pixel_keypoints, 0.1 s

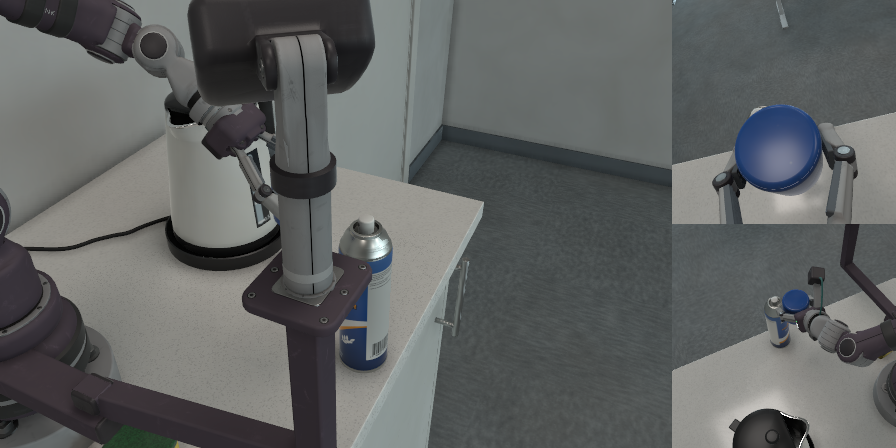R -31 -28 583, 71 70 8, -44 53 -72, 55. Camera 536, -1 -82 -58

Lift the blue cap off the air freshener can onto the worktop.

R355395552456497543423549559
